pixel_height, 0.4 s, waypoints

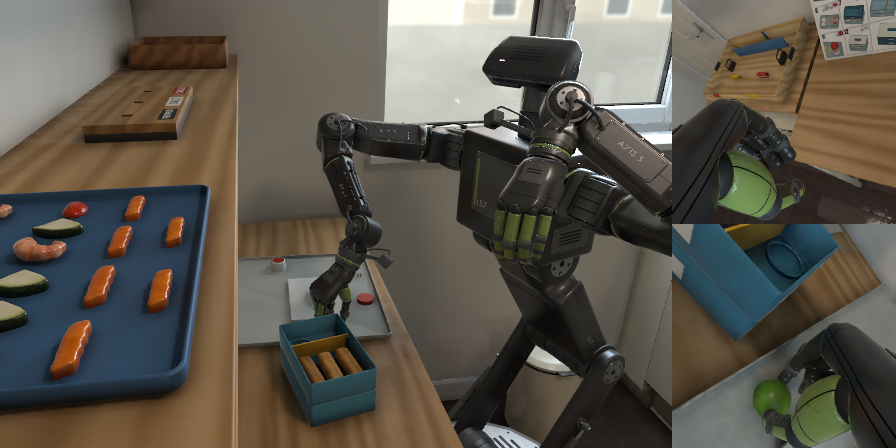R -5 716 1085, 5 100 4, -82 6 -57, 16, tips 15 24 124, 15 67 126, 6 44 71, -10 40 63, -21 39 57. L 261 367 753, 1 100 0, 62 -1 78, 18, tips 15 -30 125, 21 -63 125, 5 -63 125, -12 -63 122, -27 -66 109. Base. Camera 740, 0 40 92, 100 0 0

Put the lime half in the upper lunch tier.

R332321028500500500485t500505499i500496499m500500498r500501498l500501498 L511249373500500500500t500500500r500500500l500500500 B500500500
